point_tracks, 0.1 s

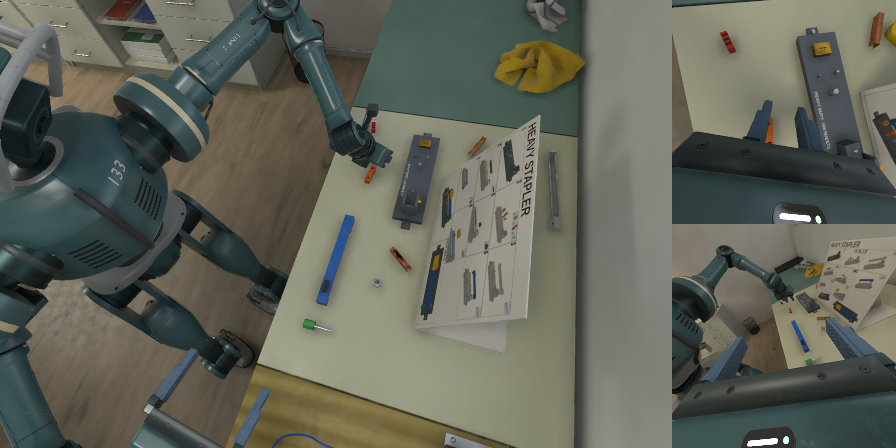R -158 220 527, 42 -71 56, 90 41 -16, 110. L 121 -183 977, 46 1 89, 75 53 -39, 33. Base. Camera 851, -11 -47 -88
0: (168.4, 467.2, 0.460)
1: (186.9, 355.5, 0.537)
2: (264.2, 398.2, 0.517)
10: (362.7, 145.4, 0.871)
11: (388.4, 158.8, 0.967)
12: (372.5, 149.7, 0.988)
base: (0.000, 0.000, 0.000)

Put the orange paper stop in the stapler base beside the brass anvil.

0: (168.5, 467.3, 0.460)
1: (186.9, 355.5, 0.537)
2: (264.2, 398.2, 0.517)
10: (358.0, 156.2, 0.871)
11: (380.8, 164.8, 0.974)
12: (363.0, 158.5, 0.991)
